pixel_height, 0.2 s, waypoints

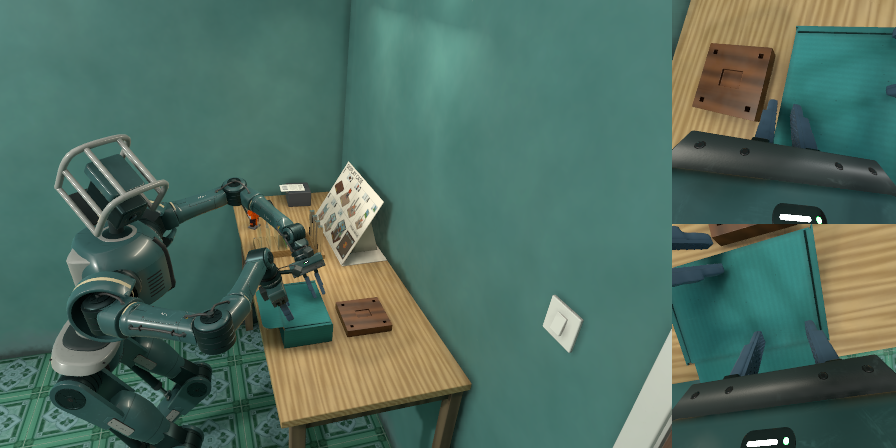R -103 930 1157, 36 93 11, 28 0 -96, 55. L -11 939 1262, 42 77 -48, -90 33 -27, 19. Base. Camera 1029, 2 48 88, 100 -5 0

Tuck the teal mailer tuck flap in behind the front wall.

R267302120496500516500 L317294080501500501501 B500500500
